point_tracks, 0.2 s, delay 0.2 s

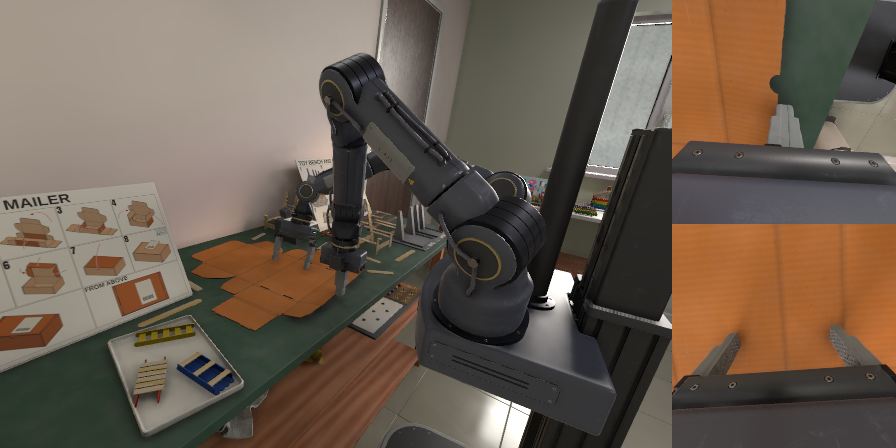R -144 116 1055, -25 97 -1, -87 -22 43, 110. L 11 176 876, -8 95 29, 88 21 -43, 0. Base. Camera 461, 9 -95 -30
0: (299.0, 223.0, 1.056)
1: (306.7, 265.1, 1.027)
2: (273.4, 254.2, 1.084)
10: (343.2, 247.4, 0.841)
11: (342.5, 290.8, 0.872)
12: (335.9, 288.6, 0.881)
base: (0.000, 0.000, 0.000)

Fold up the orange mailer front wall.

0: (299.6, 225.8, 1.057)
1: (307.5, 268.0, 1.028)
2: (274.1, 257.0, 1.084)
10: (336.0, 233.2, 0.843)
11: (335.4, 276.9, 0.875)
12: (328.7, 274.7, 0.884)
